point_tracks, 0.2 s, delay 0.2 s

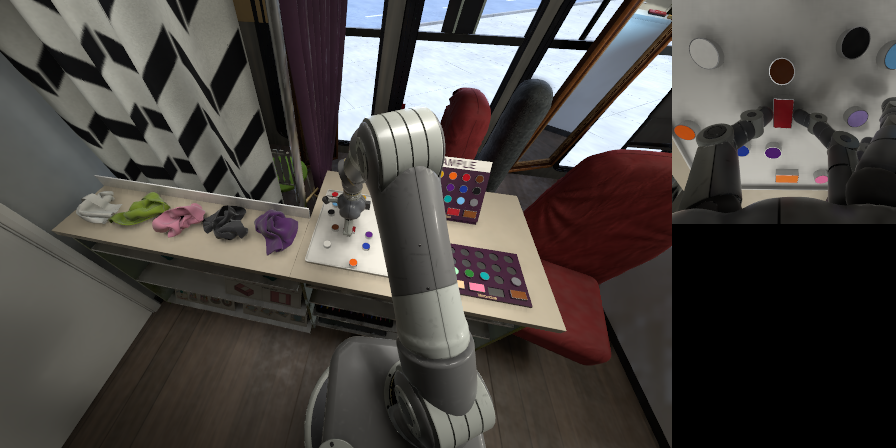R 54 10 941, 0 61 79, 20 -78 60, 27, tips 0 -27 176, 30 123 158, 0 23 178, -30 123 159. Base. Camera 772, 0 -62 -78
0: (350.3, 205.0, 0.846)
1: (347.9, 230.3, 0.927)
2: (349.9, 220.9, 0.955)
3: (0.000, -0.027, 0.176)
4: (0.030, 0.123, 0.158)
5: (0.000, 0.023, 0.178)
6: (-0.030, 0.123, 0.159)
base: (0.000, 0.000, 0.000)

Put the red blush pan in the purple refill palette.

0: (351.1, 201.7, 0.832)
1: (348.9, 226.0, 0.918)
2: (350.2, 219.9, 0.936)
3: (0.000, -0.025, 0.175)
4: (0.030, 0.118, 0.163)
5: (0.000, 0.018, 0.177)
6: (-0.030, 0.118, 0.163)
